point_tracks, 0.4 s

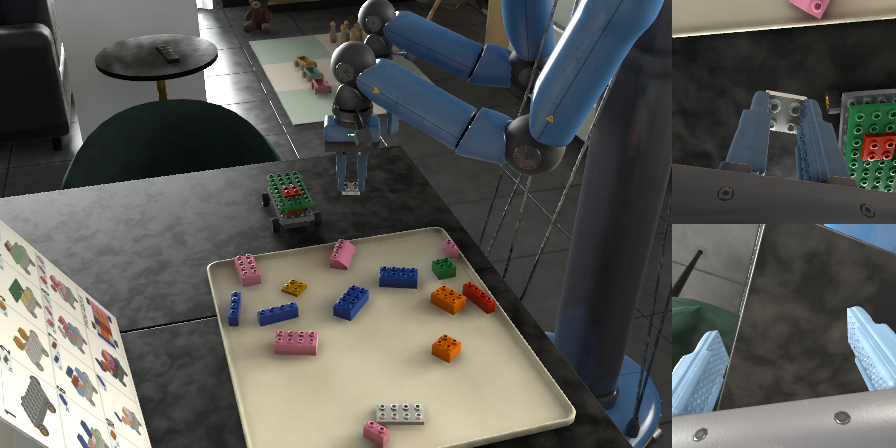R 82 -223 1668, 0 84 54, 70 38 -60, 94. L 27 -75 1404, -1 84 54, -100 0 -1, 24. Base. Camera 1542, -1 -85 -53
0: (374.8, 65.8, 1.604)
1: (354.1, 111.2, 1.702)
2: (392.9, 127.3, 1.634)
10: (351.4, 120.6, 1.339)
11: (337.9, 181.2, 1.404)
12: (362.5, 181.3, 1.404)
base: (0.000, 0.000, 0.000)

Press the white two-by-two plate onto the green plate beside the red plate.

0: (375.0, 65.8, 1.603)
1: (354.3, 111.1, 1.702)
2: (393.2, 127.3, 1.634)
10: (301.1, 111.4, 1.387)
11: (297.9, 171.3, 1.449)
12: (308.6, 170.0, 1.453)
